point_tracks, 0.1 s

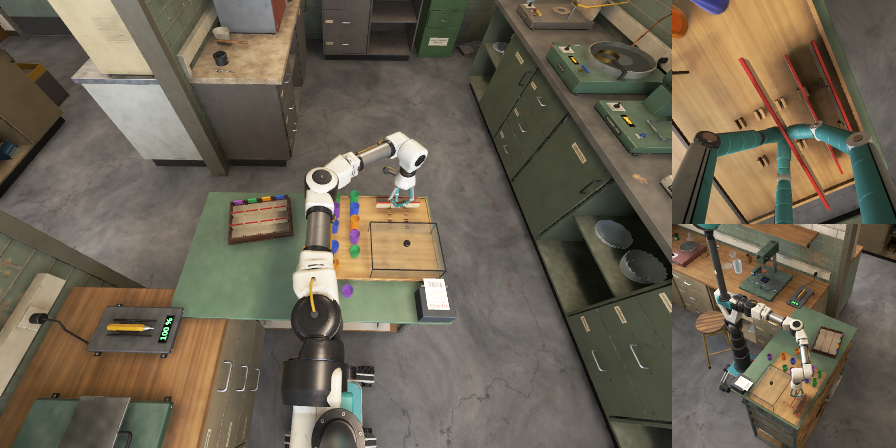R 266 -88 1175, 0 52 85, 85 -45 27, 0, tips 0 -4 199, 7 5 199, -5 3 199. Base. Head -88 58. Camera 1051, 0 -52 -85
0: (401.6, 185.3, 1.072)
1: (394.1, 203.9, 1.172)
2: (397.7, 201.9, 1.177)
3: (0.000, -0.004, 0.199)
4: (0.007, 0.005, 0.199)
5: (-0.005, 0.003, 0.199)
base: (0.000, 0.000, 0.000)
head: (-1.537, 1.013)

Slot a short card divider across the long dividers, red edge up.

0: (389.9, 178.9, 1.034)
1: (382.9, 199.4, 1.132)
2: (387.5, 195.9, 1.141)
3: (0.000, 0.008, 0.193)
4: (-0.011, -0.006, 0.191)
5: (0.011, -0.006, 0.191)
head: (-1.536, 1.013)
